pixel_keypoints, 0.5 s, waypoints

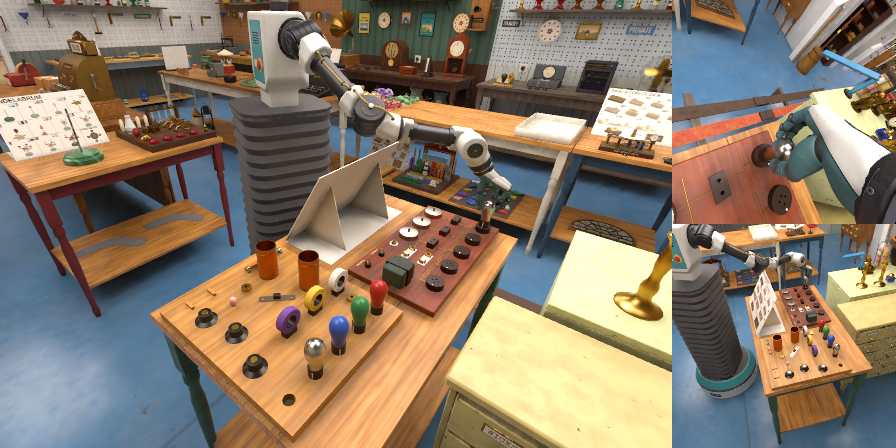R 489 -58 1097, -3 87 50, 100 3 1, 33, tips 15 19 124, 25 65 125, 6 69 124, -10 43 56, -22 42 51. Base. Camera 597, 1 -86 -51

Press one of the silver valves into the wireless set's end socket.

R663401487641454488664456487t500493500i499516501m500512501r500498506l500498505 B500500500
